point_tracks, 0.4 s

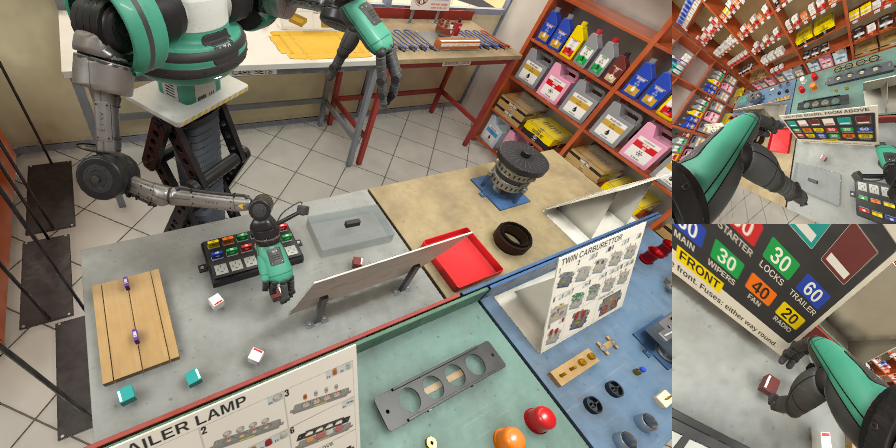R -145 159 910, -20 65 73, 48 72 -50, 48, tips 15 15 124, 24 78 125, 6 79 125, -10 40 66, -21 39 59. L 41 -255 664, -19 65 74, -86 -48 20, 96, tips 15 12 123, 21 -106 124, 4 -106 125, -13 -107 122, -28 -104 102. Base. Camera 871, 19 -65 -74
0: (282.3, 258.0, 0.822)
1: (272.9, 274.6, 0.927)
2: (283.5, 296.1, 0.893)
3: (0.015, 0.015, 0.124)
4: (0.024, 0.078, 0.125)
5: (0.006, 0.079, 0.125)
6: (-0.010, 0.040, 0.066)
7: (-0.021, 0.039, 0.059)
10: (374.2, 16.6, 0.576)
11: (330.2, 73.7, 0.676)
12: (384.3, 98.6, 0.653)
13: (0.015, 0.012, 0.123)
14: (0.021, -0.106, 0.124)
15: (0.004, -0.106, 0.125)
16: (-0.013, -0.107, 0.122)
17: (-0.028, -0.104, 0.102)
base: (0.000, 0.000, 0.000)

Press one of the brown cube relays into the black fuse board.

0: (281.6, 260.0, 0.829)
1: (272.4, 276.4, 0.935)
2: (283.0, 297.9, 0.900)
4: (0.023, 0.078, 0.125)
7: (-0.021, 0.039, 0.060)
10: (374.0, 16.5, 0.576)
11: (330.1, 73.5, 0.676)
12: (384.1, 98.4, 0.653)
